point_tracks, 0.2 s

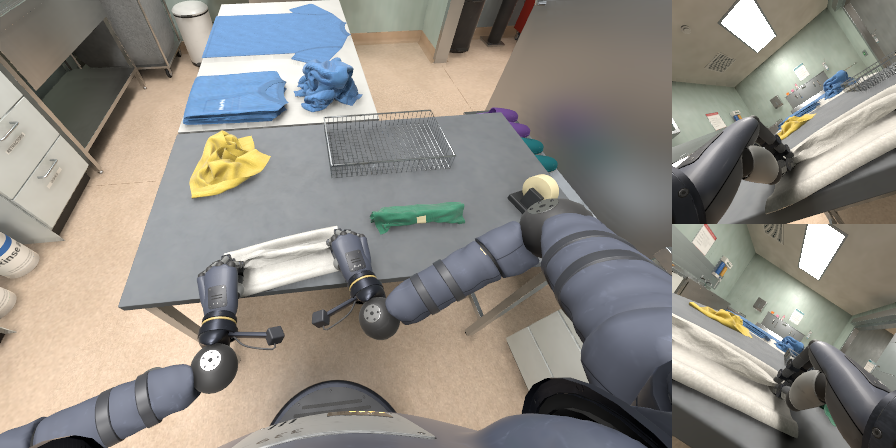R -8 48 673, -27 -12 95, -18 -97 -17, 0, tips 15 38 124, 22 50 126, 4 48 125, -13 47 122, -28 49 109. L -217 99 636, -8 -16 98, 18 97 17, 0, tips 15 -41 124, 21 -52 126, 4 -50 125, -13 -47 122, -27 -49 109. Base. Head -6 54. Camera 1440, 0 -58 -81
0: (347.4, 254.6, 0.558)
1: (332.2, 247.4, 0.675)
2: (330.7, 239.3, 0.671)
3: (0.015, 0.038, 0.124)
4: (0.022, 0.050, 0.126)
5: (0.004, 0.048, 0.125)
6: (-0.013, 0.047, 0.122)
7: (-0.028, 0.049, 0.109)
10: (221.3, 287.7, 0.518)
11: (239.3, 271.3, 0.638)
12: (237.2, 263.0, 0.635)
13: (0.015, -0.041, 0.124)
14: (0.021, -0.052, 0.126)
15: (0.004, -0.050, 0.125)
16: (-0.013, -0.047, 0.122)
17: (-0.027, -0.049, 0.109)
base: (0.000, 0.000, 0.000)
head: (-0.102, 0.948)

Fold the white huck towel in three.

0: (346.8, 253.0, 0.559)
1: (331.8, 245.8, 0.675)
2: (330.2, 237.8, 0.671)
3: (0.020, 0.073, 0.106)
4: (0.018, 0.028, 0.115)
5: (0.005, 0.039, 0.120)
6: (-0.013, 0.048, 0.122)
10: (220.5, 284.7, 0.520)
11: (238.6, 268.9, 0.639)
12: (236.5, 260.5, 0.636)
13: (0.020, -0.074, 0.106)
14: (0.019, -0.031, 0.117)
15: (0.005, -0.042, 0.121)
head: (-0.105, 0.947)
